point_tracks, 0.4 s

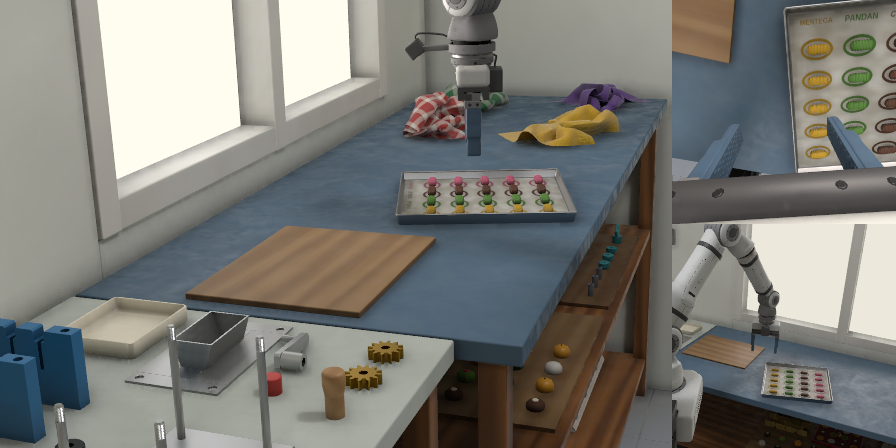R 211 -127 1620, 5 96 29, 9 -29 95, 83. Base. Camera 490, -5 -96 -29
0: (471.1, 62.2, 1.586)
1: (472.9, 147.6, 1.571)
2: (470.8, 133.3, 1.669)
base: (0.000, 0.000, 0.000)

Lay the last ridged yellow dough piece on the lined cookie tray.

0: (513.2, 45.5, 1.525)
1: (516.1, 136.1, 1.497)
2: (510.1, 118.4, 1.621)
